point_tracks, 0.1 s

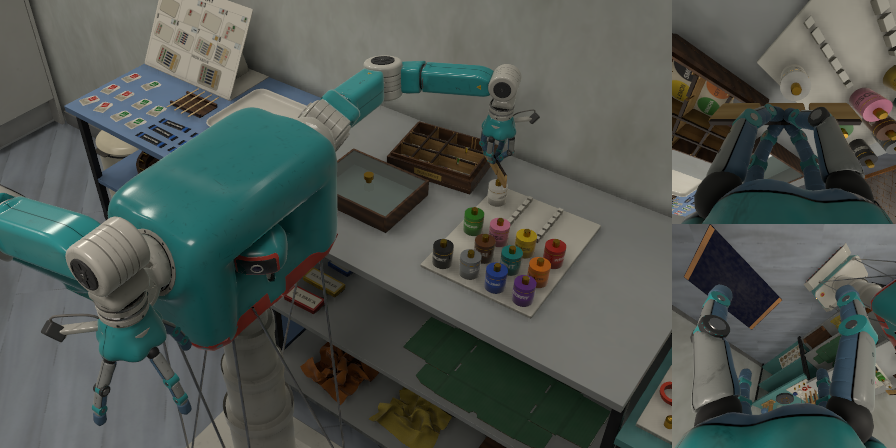R -246 198 1018, 3 76 65, 60 -53 59, 126, tips 0 -73 123, 72 0 123, 0 72 123, -72 0 123. L 398 -165 1985, 2 77 64, 81 36 -45, 3, tips 0 8 122, 9 0 123, 0 -9 122, -9 0 122. Base. Camera 2109, -3 -76 -65
0: (124.5, 313.3, 0.940)
1: (98.9, 415.8, 0.975)
2: (184.2, 342.2, 1.061)
3: (0.000, -0.073, 0.123)
4: (0.072, 0.000, 0.123)
5: (0.000, 0.072, 0.123)
6: (-0.072, 0.000, 0.123)
10: (499.5, 116.0, 1.907)
11: (498.3, 158.4, 1.979)
12: (489.8, 155.4, 1.990)
13: (0.000, 0.008, 0.122)
14: (0.009, 0.000, 0.123)
15: (0.000, -0.009, 0.122)
16: (-0.009, 0.000, 0.122)
base: (0.000, 0.000, 0.000)

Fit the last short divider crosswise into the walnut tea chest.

0: (124.3, 313.2, 0.940)
1: (98.7, 415.8, 0.975)
2: (184.1, 342.2, 1.062)
10: (492.0, 108.8, 1.933)
11: (489.7, 150.8, 2.006)
12: (483.3, 147.6, 2.017)
13: (0.000, -0.016, 0.103)
14: (-0.026, 0.000, 0.089)
15: (0.000, 0.026, 0.089)
16: (0.027, 0.000, 0.089)
